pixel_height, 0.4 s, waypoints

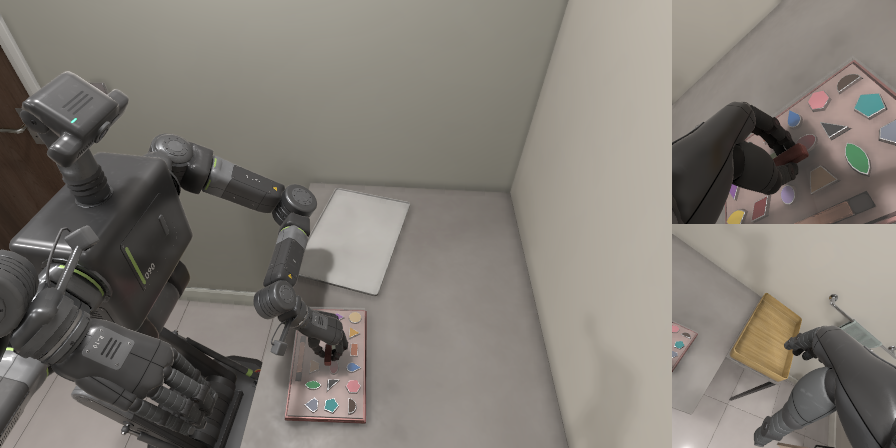R -234 521 248, 0 100 0, 98 0 -19, 96, tips 15 -12 123, 21 106 124, 4 106 125, -13 107 122, -28 104 102. L -59 975 549, 0 100 0, -100 0 5, 11, tips 15 -34 124, 24 -60 126, 7 -60 125, -10 -43 56, -22 -42 51. Base. Camera 1019, -3 70 71, 100 4 0

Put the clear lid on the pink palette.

R163390498500500500500 L327353042500501500509t500505500i500495500m500494500r500500500l501500500 B500501500
